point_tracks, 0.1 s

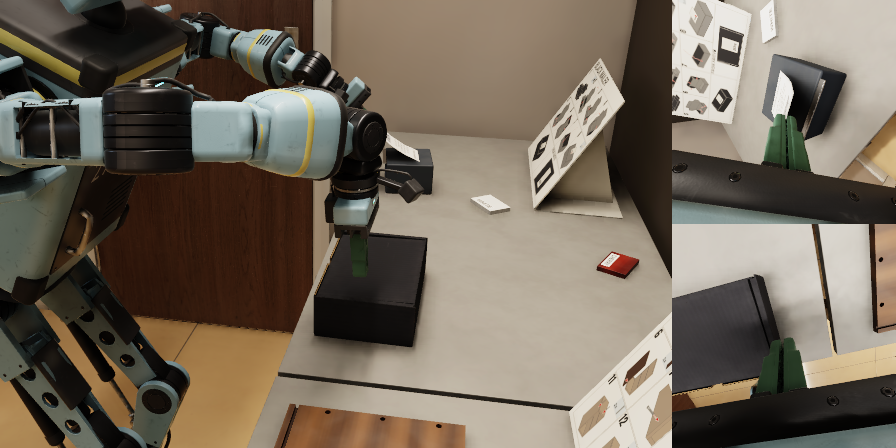R 36 64 1088, 6 91 41, -20 41 -89, 2. L 100 -224 1719, 75 61 26, -66 67 34, 0. Base. Camera 669, 1 -90 -43
0: (355.5, 191.5, 1.039)
1: (360.6, 262.4, 1.098)
2: (358.1, 269.3, 1.078)
10: (339.3, 95.1, 1.687)
11: (374.4, 131.3, 1.722)
12: (380.2, 125.3, 1.715)
base: (0.000, 0.000, 0.000)

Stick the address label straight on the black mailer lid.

0: (375.4, 199.1, 1.020)
1: (384.1, 271.2, 1.077)
2: (382.2, 277.8, 1.059)
10: (339.3, 77.7, 1.652)
11: (375.3, 115.0, 1.686)
12: (381.2, 108.8, 1.679)
